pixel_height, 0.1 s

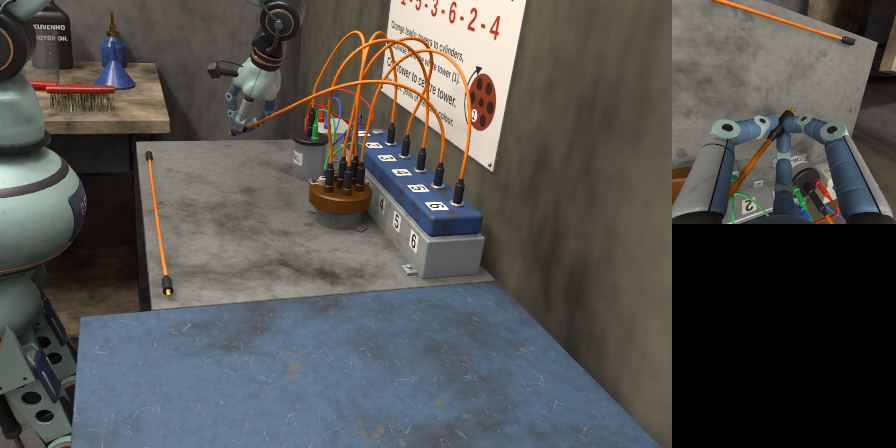R -159 398 1291, -31 91 27, 13 -24 96, 10, tips 0 -16 145, 8 4 143, -13 7 146. Base. Camera 552, 4 42 91, 100 -8 0

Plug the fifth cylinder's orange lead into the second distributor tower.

R250119167489498486490t500508496i503500501m505492496
